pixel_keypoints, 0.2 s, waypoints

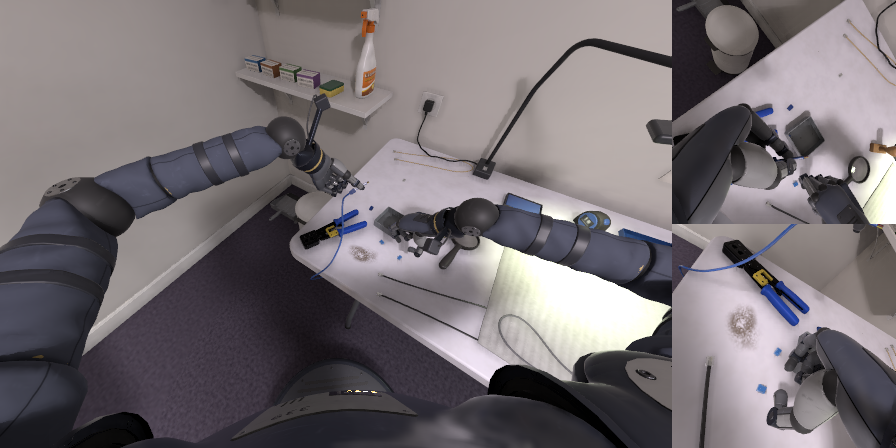R 188 63 618, 0 66 75, -64 -58 51, 13, tips 17 27 107, 17 67 108, 7 44 74, -10 40 66, -22 39 59. L 56 -95 563, 85 45 27, 24 13 -96, 0, tips 15 -40 124, 16 -53 126, 6 -45 63, -10 -43 56, -22 -42 51. Base. Head -6 52. Camera 1319, 0 -62 -78

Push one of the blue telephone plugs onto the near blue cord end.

R577497510571544512560530516t500499499i500497499m500500499r500500499l500500500 L480405500t502491497i501510496m500500500r500500500l500500500 B500500500
